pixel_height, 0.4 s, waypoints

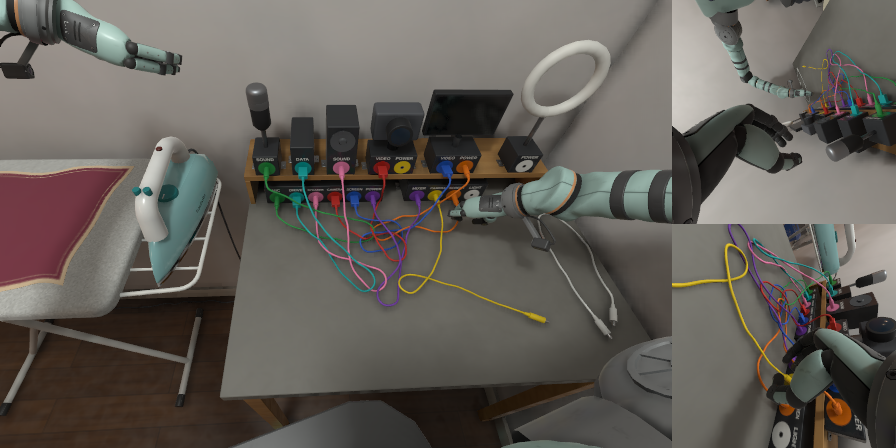R 303 542 439, 9 92 37, -97 1 23, 10, tips 14 24 90, 15 56 91, 5 37 64. L -237 225 464, 45 53 72, -85 0 53, 20, tips 13 -23 105, 18 -55 105, 4 -56 105. Base. Head -19 46. Camera 606, 3 79 61, 100 -3 0

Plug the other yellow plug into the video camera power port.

R490242074503551499499t500500500i500500500m500500499 L164060380500500500501t500500500i500500500m500500500
